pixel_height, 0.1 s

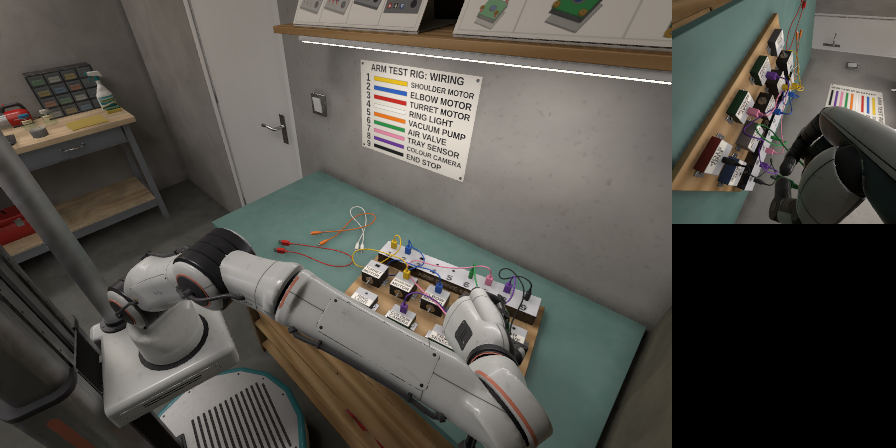R 279 566 377, 76 53 37, -47 6 88, 0, tips 24 52 156, 26 79 158, 9 64 89, -14 61 79, -31 60 72. Base. Camera 731, -4 60 80, 100 7 0

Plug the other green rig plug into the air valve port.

R490353153479490505500t502511494i502491495r500500500l501500500 B500500500
